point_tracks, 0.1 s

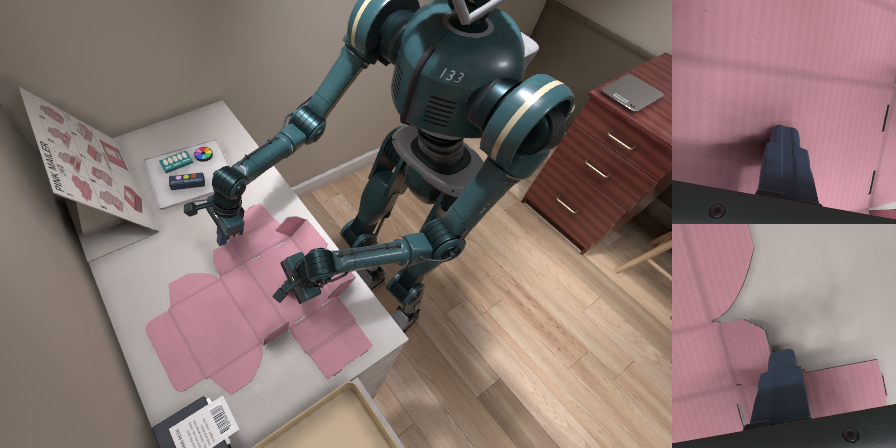R -302 43 1077, -28 66 70, -58 -70 42, 0. L -127 162 1056, -44 35 83, -44 -89 14, 0. Base. Camera 977, 5 -58 -81
0: (225.0, 208.1, 0.993)
1: (222.5, 241.8, 1.073)
2: (219.0, 236.4, 1.081)
10: (303.6, 274.3, 0.957)
11: (284.5, 282.2, 1.058)
12: (287.7, 289.2, 1.055)
base: (0.000, 0.000, 0.000)

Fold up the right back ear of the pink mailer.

0: (228.7, 214.0, 0.974)
1: (226.7, 249.3, 1.051)
2: (223.1, 243.8, 1.060)
10: (304.3, 276.7, 0.971)
11: (286.4, 284.3, 1.073)
12: (289.7, 291.2, 1.070)
